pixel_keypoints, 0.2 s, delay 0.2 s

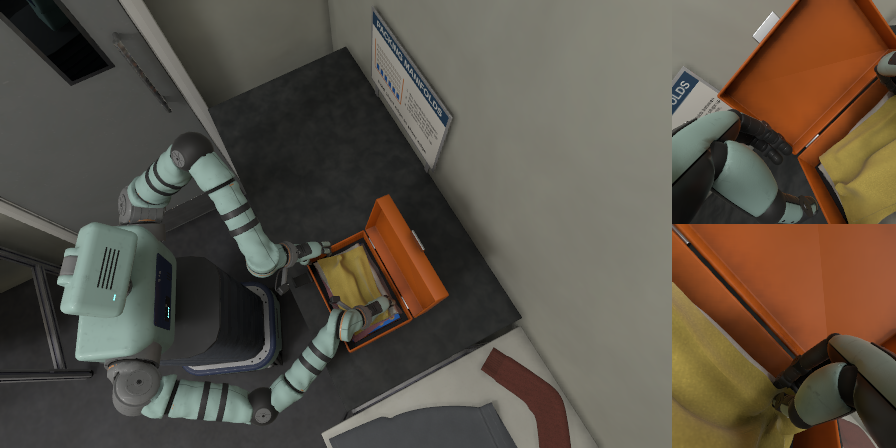R 143 241 1235, 30 21 93, 85 -51 -16, 0, tips 9 40 101, 17 46 104, 3 48 105. L -49 92 1132, 20 27 94, -87 49 4, 44, tips 12 -11 104, 18 -68 105, 3 -68 105. Base. Camera 1319, -7 -33 -94

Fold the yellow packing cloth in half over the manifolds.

R539615500547618499552613499t507519490i500485492m501490495 L470534500472556500490541500t500500500i500500500m500500500 B500500500
